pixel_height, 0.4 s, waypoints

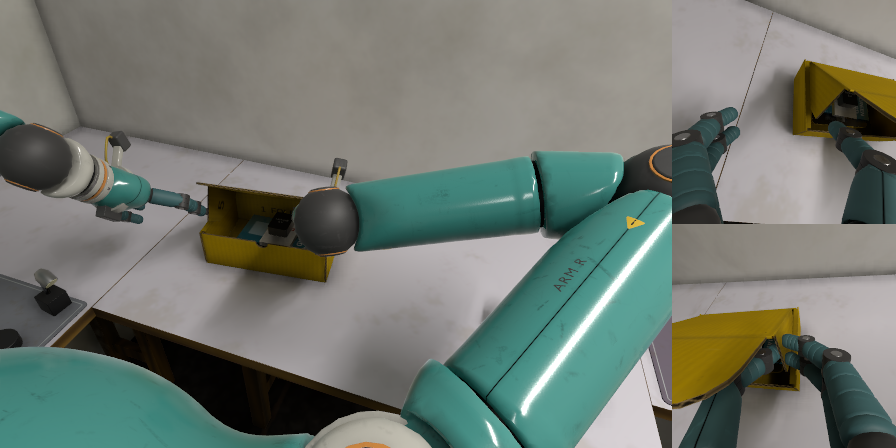R -7 422 546, -2 61 80, 98 15 -9, 0, tips 0 -9 145, 12 5 146, -12 7 147. L -264 422 561, 27 75 60, 96 -20 -19, 100, tips 0 59 146, 12 -58 147, -12 -58 146. Base. Camera 537, 1 62 78, 100 -2 0

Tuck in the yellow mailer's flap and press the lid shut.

R324219114499500500500t500519490i500486494m500485493 L147179168473506509501t500500500i500500500m500500500 B500500500
